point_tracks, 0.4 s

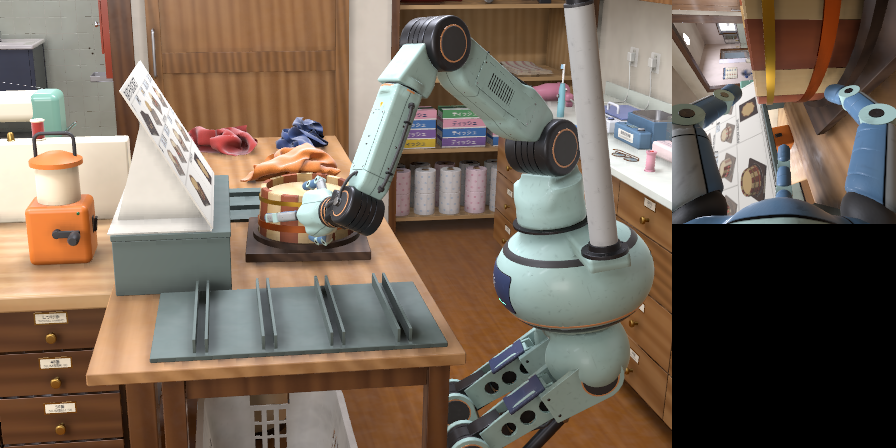R -78 -21 1822, -47 1 89, -33 92 -18, 103, tips 0 -60 146, 51 29 146, -52 30 146. Base. Camera 633, 0 -95 -30
0: (323.4, 211.4, 1.716)
1: (306.8, 184.9, 1.833)
2: (286.1, 240.7, 1.810)
3: (0.000, -0.060, 0.146)
4: (0.051, 0.029, 0.146)
5: (-0.052, 0.030, 0.146)
base: (0.000, 0.000, 0.000)

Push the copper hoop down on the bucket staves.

0: (323.5, 210.7, 1.712)
1: (307.0, 184.0, 1.829)
2: (286.2, 240.2, 1.807)
3: (0.000, -0.060, 0.147)
4: (0.051, 0.030, 0.146)
